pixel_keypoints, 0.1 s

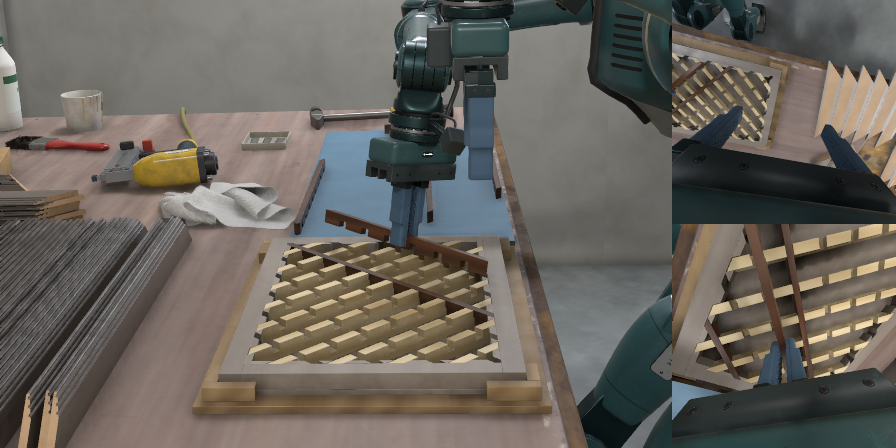R 85 14 1393, -10 97 20, -75 6 -65, 8. L 129 -69 1020, 4 95 31, -8 31 -95, 110. Base. Camera 516, -4 -95 -30

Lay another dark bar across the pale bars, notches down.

R577384503571525501560526504 L640188500 B500500500
